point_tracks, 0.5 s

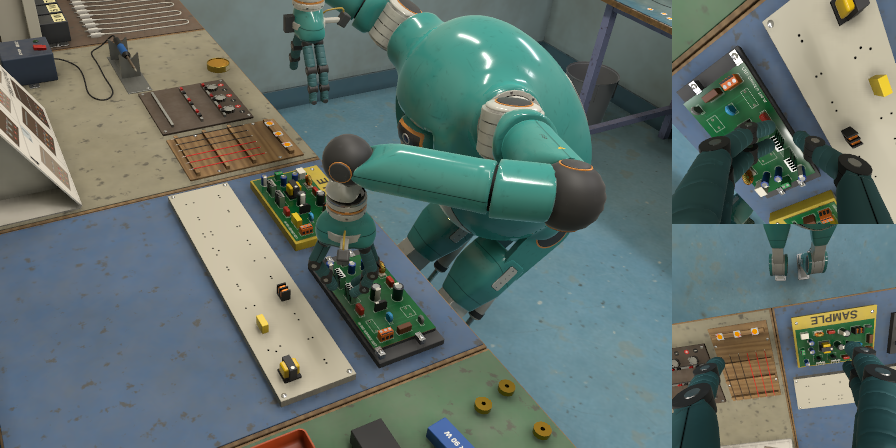R -59 -286 1384, -5 79 61, 37 59 -72, 126, tips 0 -75 146, 12 74 147, -12 74 147. L 13 95 1123, -1 78 62, -99 -8 8, 19, tips 0 19 146, 12 -17 147, -12 -17 147. Base. Camera 834, 5 -79 -61
0: (306.7, 18.9, 1.311)
1: (293.0, 62.1, 1.437)
2: (317.8, 94.7, 1.332)
3: (0.000, -0.075, 0.146)
4: (0.012, 0.074, 0.147)
5: (-0.012, 0.074, 0.147)
10: (344.9, 223.4, 1.048)
11: (331.1, 281.2, 1.124)
12: (355.3, 283.4, 1.121)
13: (0.000, 0.019, 0.146)
14: (0.012, -0.017, 0.147)
15: (-0.012, -0.017, 0.147)
base: (0.000, 0.000, 0.000)

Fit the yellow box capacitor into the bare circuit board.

0: (306.7, 19.0, 1.311)
1: (293.0, 62.3, 1.438)
2: (317.9, 94.7, 1.332)
10: (261.6, 245.3, 1.018)
11: (253.3, 307.6, 1.086)
12: (276.7, 300.1, 1.100)
14: (0.012, -0.017, 0.146)
